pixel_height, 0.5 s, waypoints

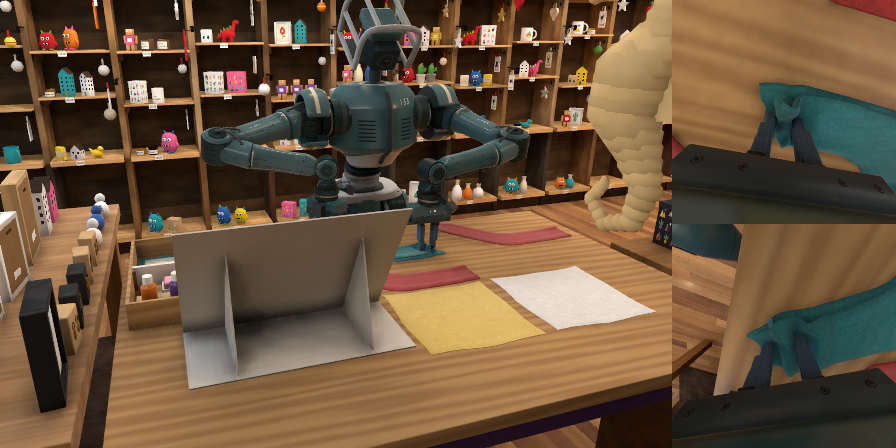R -31 544 1422, -2 100 0, 79 1 -61, 30. L 245 544 1372, -1 100 0, -95 -1 -30, 24. Base. Camera 560, 0 33 94, 100 1 0

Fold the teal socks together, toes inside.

R326240013501500500477 L424246012501500500483 B500500500
